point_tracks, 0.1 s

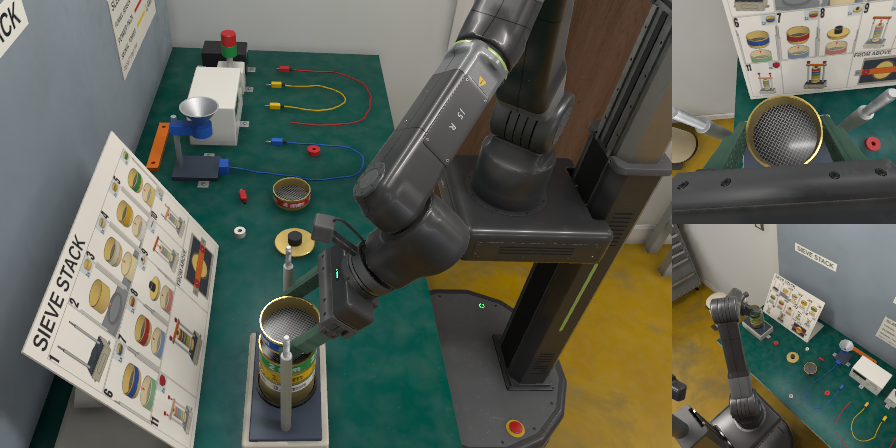R -58 128 747, -72 53 45, -4 -68 73, 78. Base. Camera 1602, 6 -73 -68
0: (358.2, 276.6, 0.693)
1: (289.7, 353.0, 0.711)
2: (290.8, 292.0, 0.782)
base: (0.000, 0.000, 0.000)

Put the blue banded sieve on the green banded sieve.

0: (356.0, 276.6, 0.693)
1: (287.4, 349.5, 0.714)
2: (288.5, 294.8, 0.779)
